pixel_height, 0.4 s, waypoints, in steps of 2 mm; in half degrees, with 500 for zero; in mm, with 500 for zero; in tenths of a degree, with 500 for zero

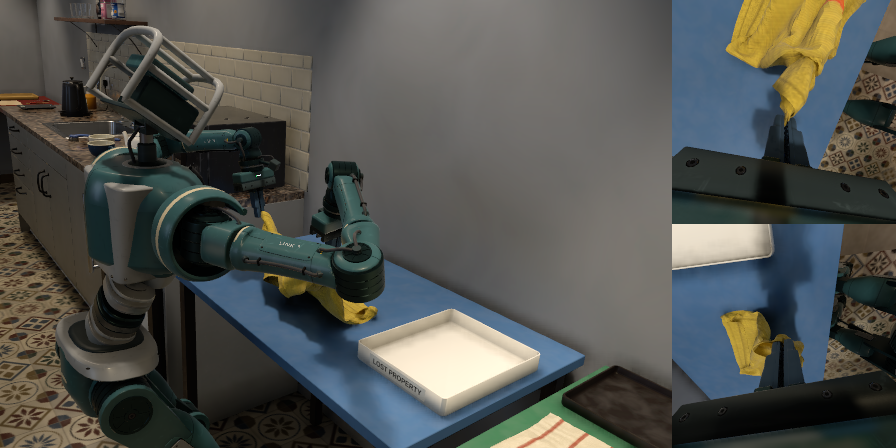R 13 488 1249, -7 98 21, -72 9 -69, 3. L -191 494 1594, 18 98 -11, -74 6 -67, 3. Base. Camera 1507, 2 31 95, 100 -5 0

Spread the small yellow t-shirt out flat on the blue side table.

R326238536520505508500 L248195532490509481499
